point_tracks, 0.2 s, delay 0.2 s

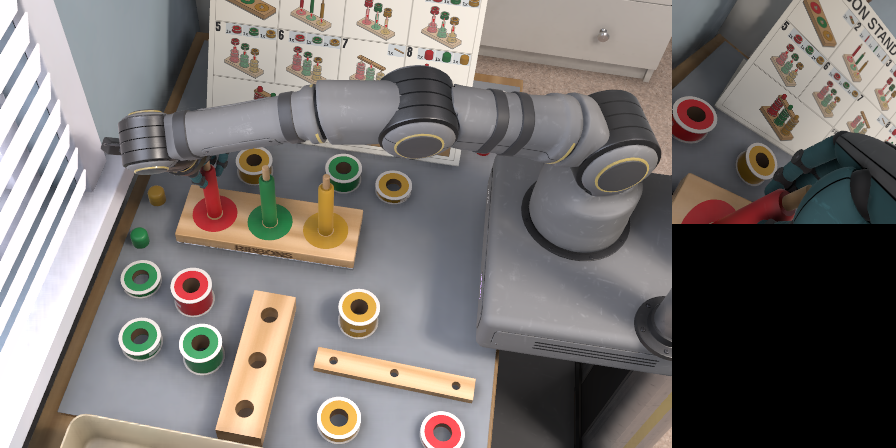R -181 -71 1198, -2 56 83, 50 -71 49, 15, tips 12 25 104, 20 52 105, 5 52 105. Base. Camera 1848, 2 -56 -83
0: (197.5, 116.7, 1.098)
1: (200.4, 181.5, 1.189)
2: (214.4, 164.7, 1.206)
3: (0.012, 0.025, 0.104)
4: (0.020, 0.052, 0.105)
5: (0.005, 0.052, 0.105)
base: (0.000, 0.000, 0.000)

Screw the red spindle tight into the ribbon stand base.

0: (196.5, 115.6, 1.099)
1: (202.7, 177.4, 1.193)
2: (211.3, 167.3, 1.203)
3: (0.012, 0.026, 0.104)
5: (0.005, 0.051, 0.105)
